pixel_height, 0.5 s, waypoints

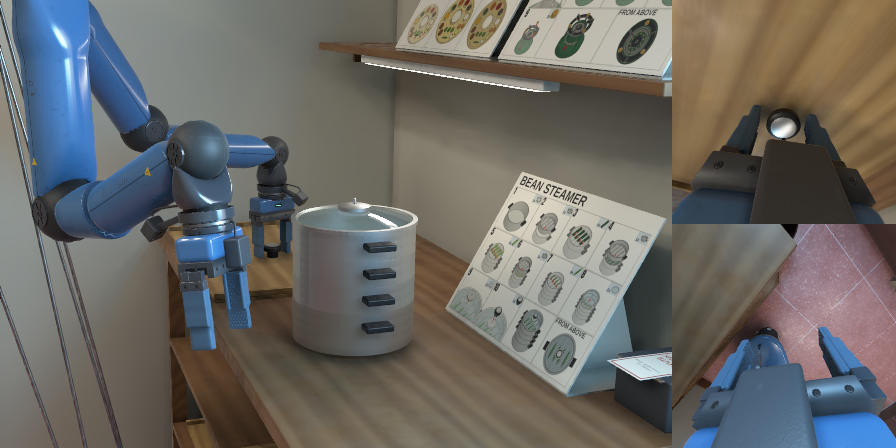R -138 388 1082, 13 98 -12, -32 -7 -95, 94. L -140 533 2029, 0 100 0, 78 0 63, 64. Base. Camera 559, 0 23 97, 100 -1 0

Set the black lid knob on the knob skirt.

R221328171500500499500 L272248026500501500468 B500500500
